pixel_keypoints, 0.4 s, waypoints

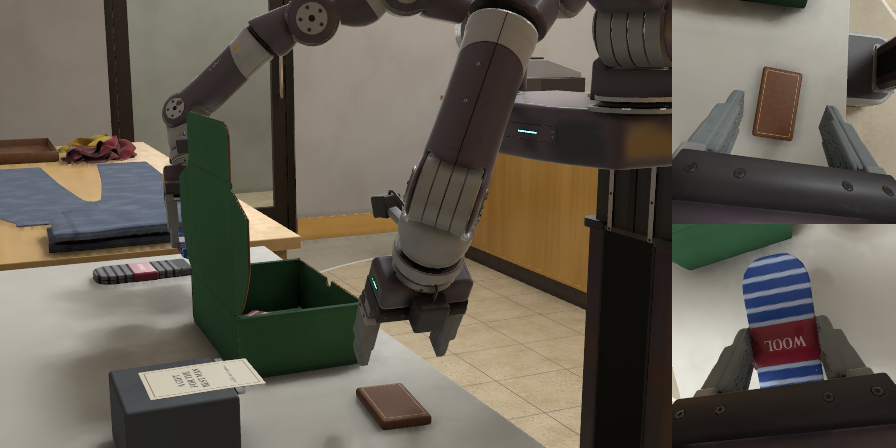R -228 23 1441, 14 95 -29, -96 6 -27, 63. L 71 131 951, -13 71 69, 96 -7 26, 78. Base. Camera 1204, -1 -98 -20

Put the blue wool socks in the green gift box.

R392393484425491484380495483 L585567501605670501521684501 B500500500
